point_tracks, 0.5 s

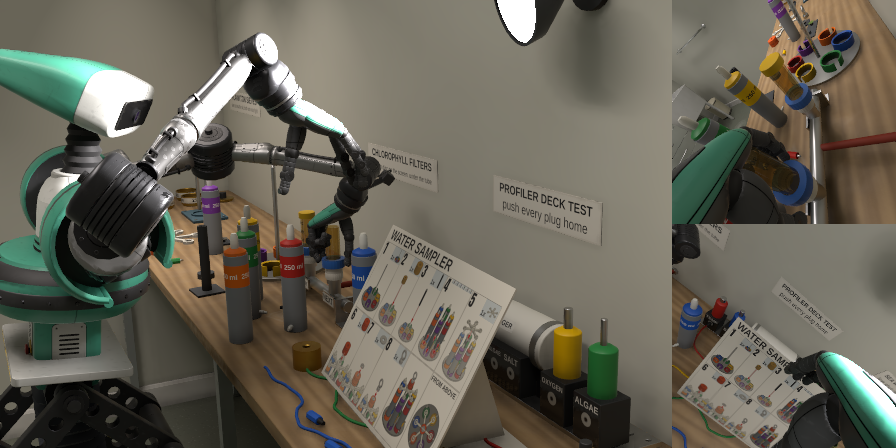R -25 -63 1288, 4 97 23, 91 -13 39, 96, tips 15 -12 123, 21 106 124, 4 106 125, -13 107 122, -28 104 102. L -5 73 1810, 4 97 22, 77 11 -62, 59, tips 15 -10 124, 23 -83 125, 6 -84 125, -10 -40 66, -22 -39 59. Base. Camera 623, -4 -97 -23
0: (315.1, 103.2, 1.260)
1: (283.5, 186.0, 1.265)
2: (353.0, 177.5, 1.310)
3: (0.015, -0.012, 0.123)
4: (0.021, 0.106, 0.124)
5: (0.004, 0.106, 0.125)
6: (-0.013, 0.107, 0.122)
7: (-0.028, 0.104, 0.102)
10: (330.4, 202.3, 1.783)
11: (347.0, 259.3, 1.786)
12: (318.9, 254.3, 1.835)
13: (0.015, -0.010, 0.124)
14: (0.023, -0.083, 0.125)
15: (0.006, -0.084, 0.125)
16: (-0.010, -0.040, 0.066)
17: (-0.022, -0.039, 0.059)
base: (0.000, 0.000, 0.000)

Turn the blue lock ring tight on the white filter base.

0: (314.9, 103.2, 1.260)
1: (283.3, 186.1, 1.265)
2: (352.7, 177.6, 1.311)
10: (330.5, 202.3, 1.784)
11: (344.9, 258.9, 1.790)
12: (320.6, 254.7, 1.831)
13: (0.015, -0.016, 0.124)
14: (0.023, -0.079, 0.125)
15: (0.006, -0.078, 0.125)
16: (-0.010, -0.040, 0.065)
17: (-0.021, -0.039, 0.059)
